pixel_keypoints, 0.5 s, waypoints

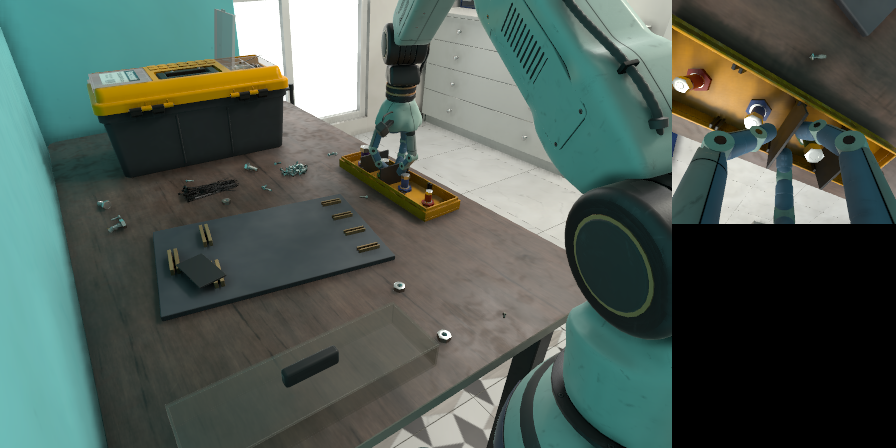R 130 -126 957, 1 83 55, -53 -46 71, 24, tips 0 -18 146, 18 11 146, -18 11 147. Base. Camera 453, -1 -85 -53

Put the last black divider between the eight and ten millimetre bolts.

R561326498563412501552403496t500499501i497498500m502499500 B499500500
